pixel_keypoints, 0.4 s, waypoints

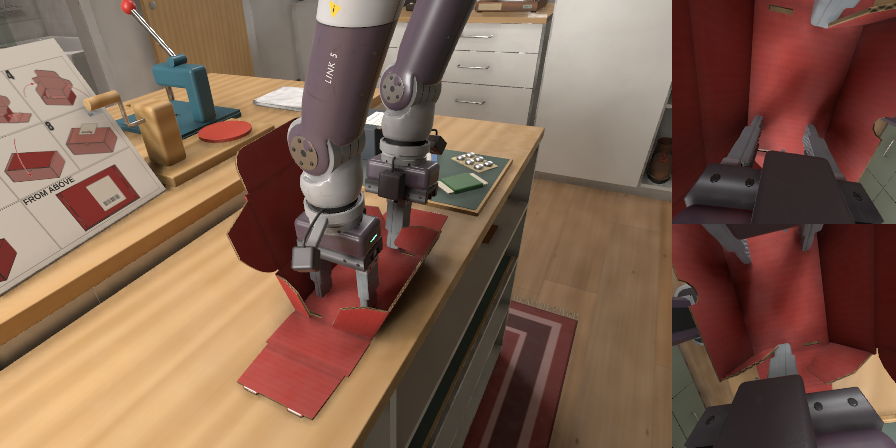R 93 22 672, -2 91 41, -85 -23 47, 0. L 13 92 588, 10 81 58, 85 23 -47, 59. Base. Camera 407, -7 -84 -53

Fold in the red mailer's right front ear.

R576376559576488551562477571 L503502505539623504485594507 B500500500
